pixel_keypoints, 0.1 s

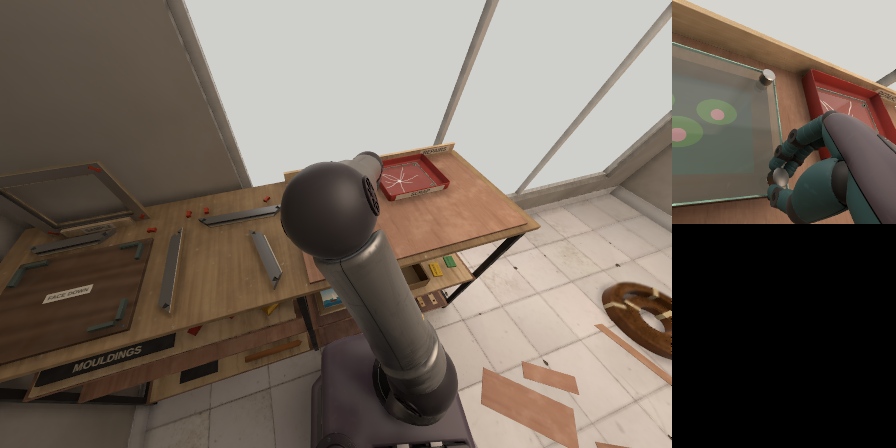R 86 -91 782, -2 65 76, 25 -73 63, 12, tips 14 32 124, 24 58 125, 6 60 125, -10 43 56, -22 42 51. Base. Camera 610, 0 -64 -77

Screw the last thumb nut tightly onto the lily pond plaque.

R525417498521461506524458491t504514496i498493498m500494498r500500500l501500500 B500500500
